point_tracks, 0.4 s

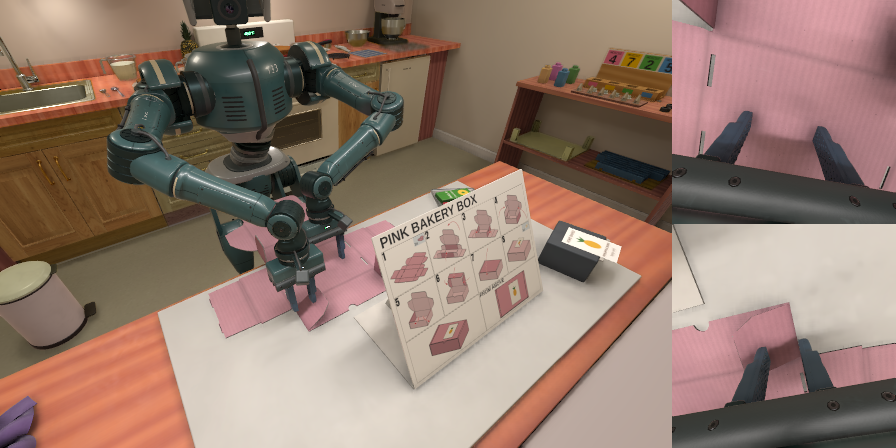R -72 170 714, 10 85 52, -85 34 -40, 34. L -20 93 852, 13 88 45, -85 33 -41, 70. Base. Camera 1426, -1 -79 -61
0: (293.2, 256.4, 0.652)
1: (313.0, 294.4, 0.725)
2: (291.3, 305.0, 0.703)
10: (320.8, 218.0, 0.798)
11: (312.6, 265.0, 0.834)
12: (341.9, 252.1, 0.871)
base: (0.000, 0.000, 0.000)

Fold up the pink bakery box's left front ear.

0: (297.4, 264.7, 0.670)
1: (316.3, 300.9, 0.743)
2: (295.3, 311.5, 0.722)
10: (321.1, 221.4, 0.805)
11: (312.8, 267.9, 0.841)
12: (341.9, 254.9, 0.878)
